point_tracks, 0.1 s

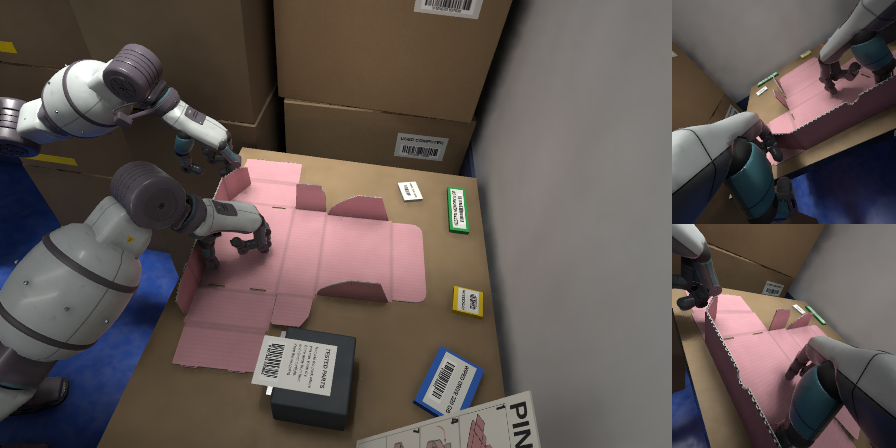R -188 58 818, -5 67 74, 90 -28 32, 53, tips 22 7 153, 21 107 154, 9 54 93. L -279 -112 940, -6 68 73, -100 -4 -4, 15, tips 24 -33 133, 25 -84 136, 8 -54 92. Base. Camera 1415, 5 -67 -74
0: (231.2, 210.3, 0.729)
1: (220.8, 258.4, 0.806)
2: (257.2, 247.0, 0.830)
3: (0.022, 0.007, 0.153)
4: (0.021, 0.107, 0.154)
5: (0.009, 0.054, 0.093)
10: (201.9, 128.0, 0.852)
11: (203.3, 172.7, 0.939)
12: (219.2, 173.4, 0.941)
13: (0.024, -0.033, 0.133)
14: (0.025, -0.084, 0.136)
15: (0.008, -0.054, 0.092)
base: (0.000, 0.000, 0.000)

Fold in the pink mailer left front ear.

0: (233.8, 214.9, 0.738)
1: (221.4, 262.4, 0.813)
2: (257.6, 251.7, 0.838)
4: (0.021, 0.109, 0.154)
10: (211.5, 135.0, 0.841)
11: (212.2, 179.5, 0.929)
12: (228.0, 180.4, 0.929)
13: (0.025, -0.033, 0.133)
14: (0.026, -0.083, 0.136)
